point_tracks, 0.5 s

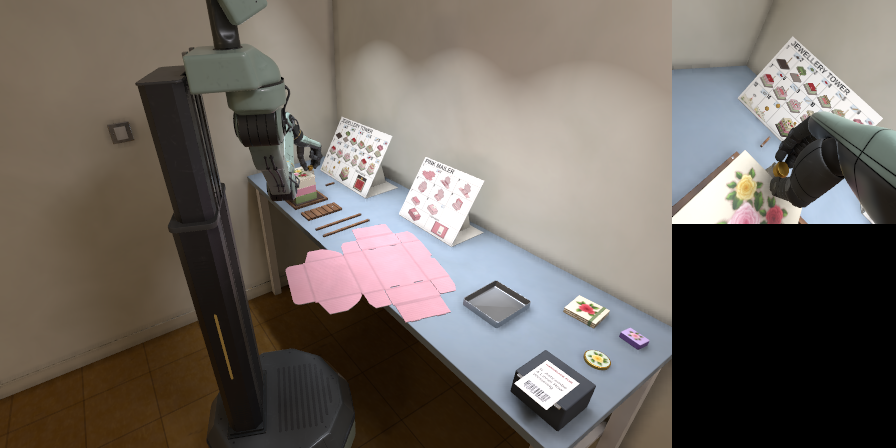R -120 -265 1804, 5 86 50, 74 -37 56, 25, tips 20 34 148, 30 78 149, 8 78 149, -13 51 68. Base. Camera 824, -5 -86 -50
0: (306.3, 139.3, 1.744)
1: (304.8, 166.2, 1.791)
2: (312.4, 163.4, 1.816)
3: (0.020, 0.034, 0.148)
4: (0.030, 0.078, 0.149)
5: (0.008, 0.078, 0.149)
6: (-0.013, 0.051, 0.068)
base: (0.000, 0.000, 0.000)

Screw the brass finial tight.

0: (306.8, 139.4, 1.744)
1: (308.3, 166.9, 1.784)
2: (309.4, 163.0, 1.824)
3: (0.019, 0.034, 0.148)
5: (0.008, 0.080, 0.149)
6: (-0.013, 0.049, 0.077)
